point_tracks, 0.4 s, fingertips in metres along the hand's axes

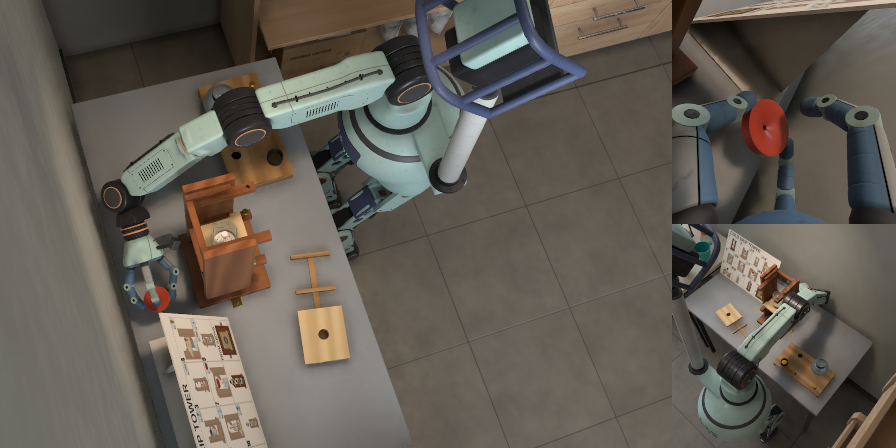R -409 173 1843, 28 95 12, -72 29 -63, 53, tips 0 -38 146, 22 13 144, -33 22 147. Base. Camera 1945, 14 -32 -94
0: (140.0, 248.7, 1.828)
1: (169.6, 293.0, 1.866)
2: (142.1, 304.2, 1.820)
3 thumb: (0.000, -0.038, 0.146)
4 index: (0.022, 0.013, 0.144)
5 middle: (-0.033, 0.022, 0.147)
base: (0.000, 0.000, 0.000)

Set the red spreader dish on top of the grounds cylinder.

0: (135.4, 237.5, 1.727)
1: (156.5, 287.4, 1.769)
2: (130.9, 294.0, 1.740)
3 thumb: (0.000, -0.029, 0.144)
4 index: (0.022, 0.013, 0.143)
5 middle: (-0.024, 0.009, 0.143)
